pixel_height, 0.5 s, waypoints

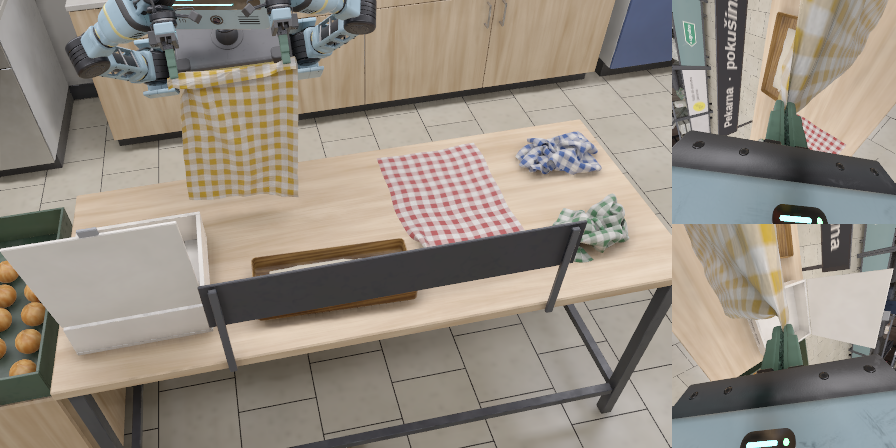R -451 887 1428, 13 78 -61, 18 -63 -76, 2. L -162 890 1488, 11 78 -61, -18 62 76, 2. Base. Camera 1386, -2 71 70, 100 3 0

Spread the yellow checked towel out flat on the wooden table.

R173069511494503497498 L286055508494503495498
